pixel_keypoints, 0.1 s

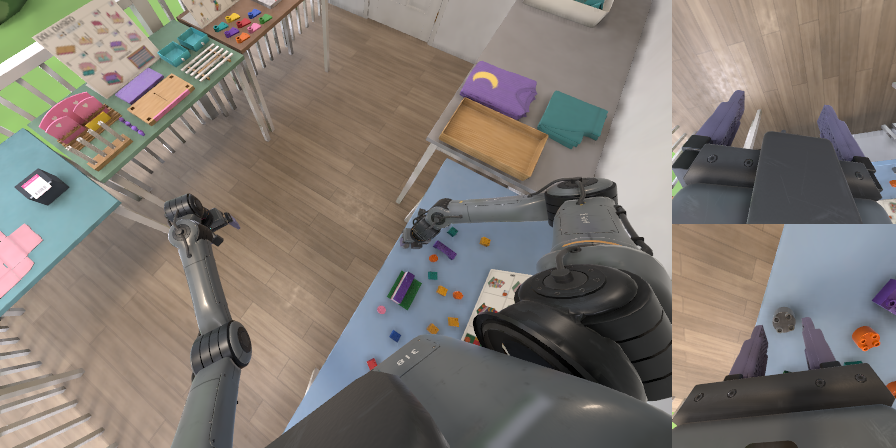R 304 79 943, 0 33 95, 100 4 -2, 44. L -397 30 784, 0 32 95, 85 -50 17, 94. Base. Camera 1731, 0 -32 -95

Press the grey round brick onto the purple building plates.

R579516520562528517577528518 L368494500 B500500500
